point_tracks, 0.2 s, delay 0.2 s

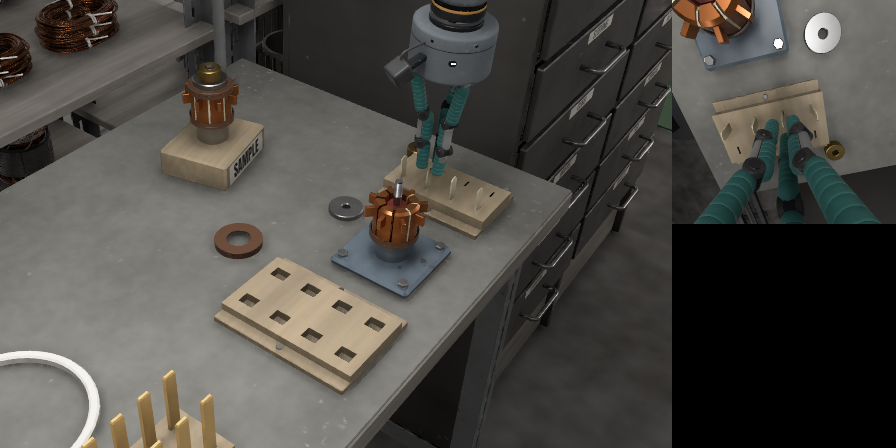R 127 -83 1117, -6 77 64, -99 -11 4, 12. Camera 689, 4 -78 -62
0: (445.7, 78.0, 1.041)
1: (444.7, 160.3, 1.117)
2: (420.2, 157.6, 1.118)

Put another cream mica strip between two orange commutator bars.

0: (445.6, 81.8, 1.044)
1: (439.4, 163.1, 1.120)
2: (424.1, 161.4, 1.120)
